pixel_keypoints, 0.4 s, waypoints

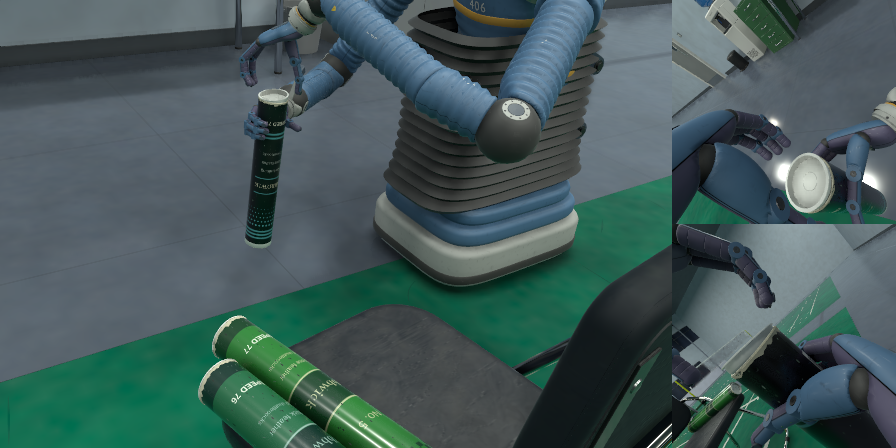R -126 -226 1531, 38 48 -79, -92 10 -38, 62, tips 10 5 144, 23 84 141, 6 81 142, -10 86 137. L -137 -316 1498, -11 86 50, 96 23 -18, 92, tips 15 12 142, 23 -94 143, 6 -95 142, -10 -96 137. Camera 1080, 7 -86 -50

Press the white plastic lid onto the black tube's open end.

R430326500459351498431354502t502521501i500483498m500495499r500496499 L442211501460296501417283500t500496502i500508500m500508500r500491500
